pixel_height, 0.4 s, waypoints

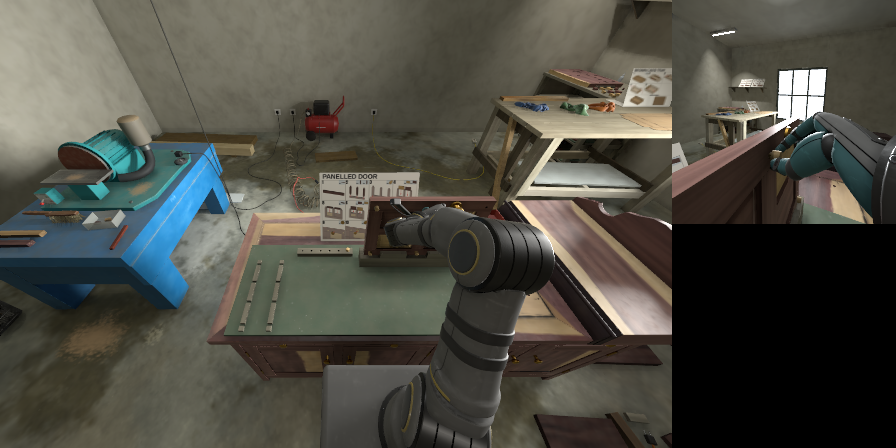R 308 493 560, 29 57 77, 91 -42 -3, 2, tips 10 30 104, 13 50 105, 6 38 53. Base. Head 0 45. Camera 806, 0 71 71, 100 0 0

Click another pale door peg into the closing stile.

R431207312500500500499t506525489i505475487m500500499 B500500500
